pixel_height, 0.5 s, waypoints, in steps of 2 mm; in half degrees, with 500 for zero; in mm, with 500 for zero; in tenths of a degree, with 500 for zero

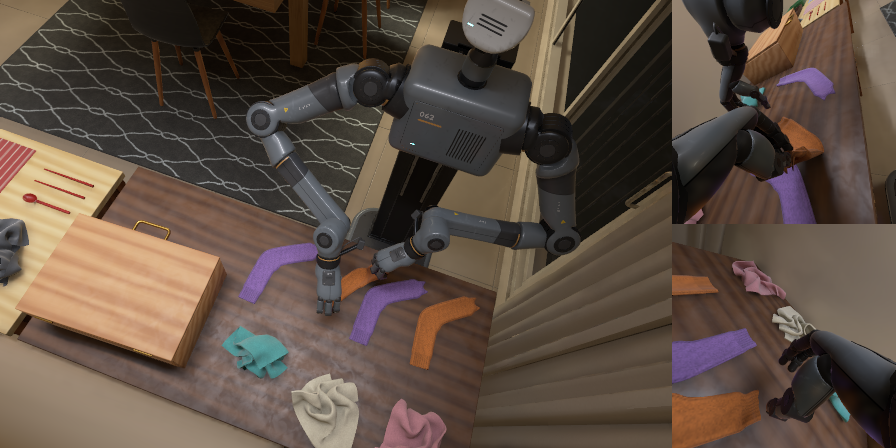R 76 1174 357, -1 100 -2, 1 -2 -100, 54, tips 16 11 123, 27 82 125, 6 82 125, -16 80 121. L 230 1166 453, -1 100 0, 95 1 31, 0, tips 17 -45 120, 25 -58 125, 6 -57 124, -13 -51 121. Base. Camera 2074, 7 89 45, 100 -8 0

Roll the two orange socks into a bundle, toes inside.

R328291442500465499498t501501500i500500500m500499499r500500500 L382266454500499500500t503478489i498519492m500508496r500500500 B500500500
